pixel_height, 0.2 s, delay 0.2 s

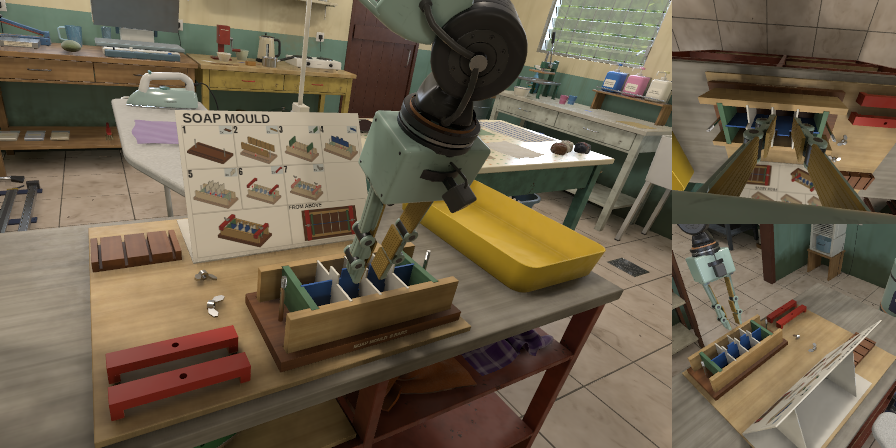R 95 329 538, -13 95 29, -91 0 -41, 32. Camera 484, 6 45 89, 99 -13 0

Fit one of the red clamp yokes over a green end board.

R320292145488560499502
